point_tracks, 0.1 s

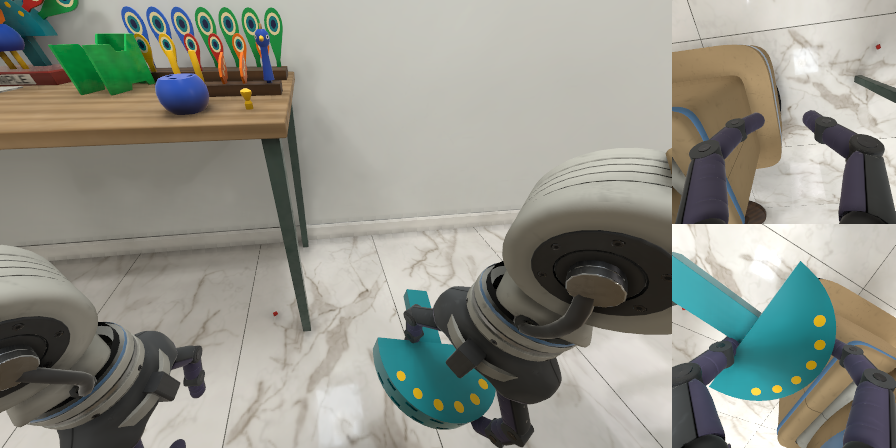R 127 180 264, 0 75 66, 53 56 -63, 80, tips 0 -49 146, 0 48 146. L -178 228 266, 0 76 65, -4 -65 76, 37, tips 0 27 146, 0 -27 146. Base. Head -7 41. Camera 866, 0 -75 -66
0: (489.8, 333.1, 0.184)
1: (411.0, 338.3, 0.295)
2: (483.0, 424.3, 0.232)
3: (0.000, -0.049, 0.146)
4: (0.000, 0.048, 0.146)
10: (122.7, 386.9, 0.188)
11: (195.5, 386.2, 0.288)
12: (172.9, 449.1, 0.245)
13: (0.000, 0.027, 0.146)
14: (0.000, -0.027, 0.146)
base: (0.000, 0.000, 0.000)
head: (-0.125, 0.715)

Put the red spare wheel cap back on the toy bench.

0: (490.2, 332.7, 0.184)
1: (415.4, 343.1, 0.290)
2: (476.7, 416.3, 0.236)
3: (0.000, -0.013, 0.139)
4: (0.000, -0.008, 0.127)
10: (150.7, 382.1, 0.235)
11: (202.4, 390.8, 0.328)
12: (191.6, 423.5, 0.301)
13: (0.000, 0.021, 0.145)
14: (0.000, -0.020, 0.145)
head: (-0.127, 0.716)
